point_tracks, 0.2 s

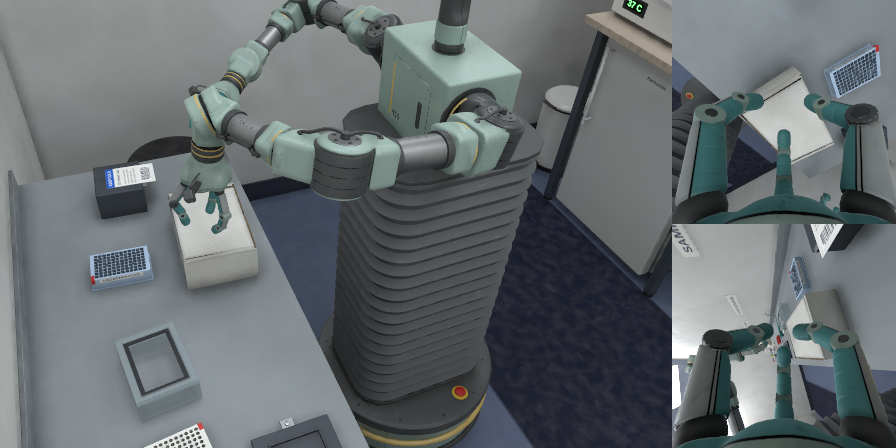R -326 -224 1512, -39 79 -48, 58 61 54, 25, tips 0 -22 145, 17 10 144, -17 10 144. L -262 -12 1249, -17 77 62, -93 8 -36, 53, tips 0 34 146, 30 -17 146, -30 -17 146. Base. Camera 1842, 4 -75 -66
0: (223.2, 95.6, 1.569)
1: (193.0, 123.6, 1.500)
2: (206.0, 136.5, 1.524)
3: (0.000, -0.022, 0.145)
4: (0.017, 0.010, 0.144)
5: (-0.017, 0.010, 0.144)
10: (205.8, 167.1, 1.175)
11: (184.4, 218.2, 1.235)
12: (221.2, 215.4, 1.262)
13: (0.000, 0.034, 0.146)
14: (0.030, -0.017, 0.146)
15: (-0.030, -0.017, 0.146)
base: (0.000, 0.000, 0.000)

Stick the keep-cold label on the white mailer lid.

0: (217.7, 106.3, 1.573)
1: (181.1, 130.8, 1.507)
2: (194.4, 146.8, 1.536)
3: (0.000, -0.025, 0.146)
4: (0.022, 0.012, 0.146)
5: (-0.022, 0.013, 0.147)
10: (206.0, 167.1, 1.174)
11: (184.7, 218.3, 1.235)
12: (221.3, 215.5, 1.261)
14: (0.030, -0.018, 0.146)
